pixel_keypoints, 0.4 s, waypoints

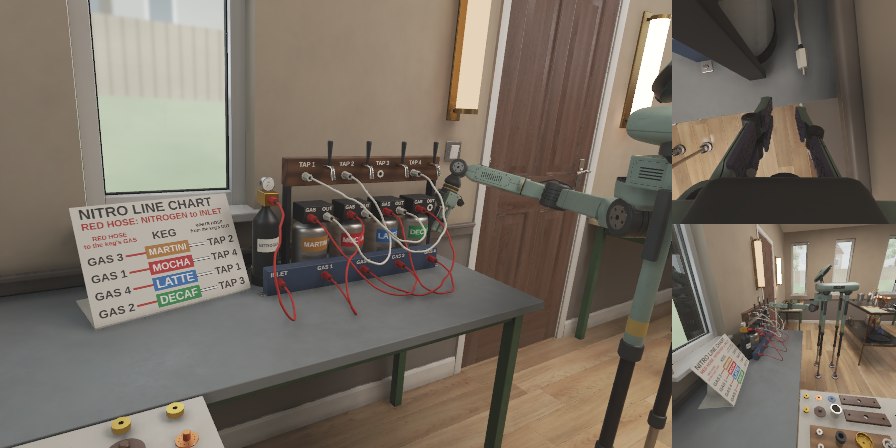R 392 8 1742, -38 92 9, -35 -23 91, 29. Base. Camera 1271, 5 -97 -25

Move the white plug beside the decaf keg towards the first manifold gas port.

R583476510577520508569514506 B500500500
